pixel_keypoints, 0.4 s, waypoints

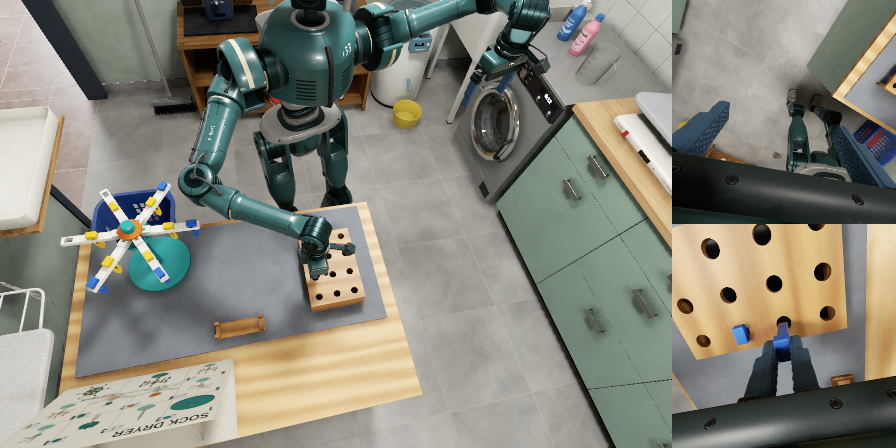R -59 123 994, -7 49 87, 22 86 -47, 15. L 380 -332 915, -7 48 87, -87 40 -29, 110. Base. Camera 1070, 7 -49 -87

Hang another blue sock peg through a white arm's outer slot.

R439492410443522417442532423 L669243500 B500500500
